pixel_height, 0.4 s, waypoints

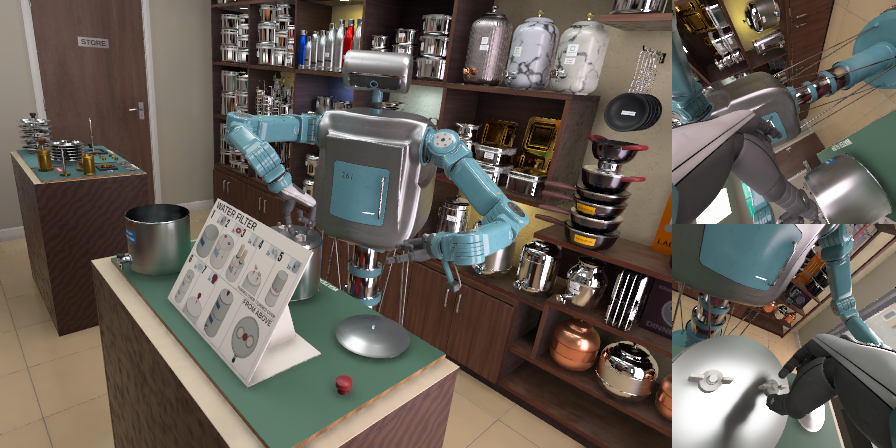R -66 423 1113, 0 100 -1, 98 0 19, 17, tips 14 25 124, 16 68 125, 7 44 65. L 185 437 1035, -87 37 31, -35 -3 -94, 71, tips 16 12 123, 15 -105 124, 6 -44 74. Base. Camera 632, 2 34 94, 100 -7 0

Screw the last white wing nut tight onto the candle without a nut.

R300226217500389500503t501498500i500503500m499499509 L394252195500500500501t499500500i500499500m500500500 B500500500
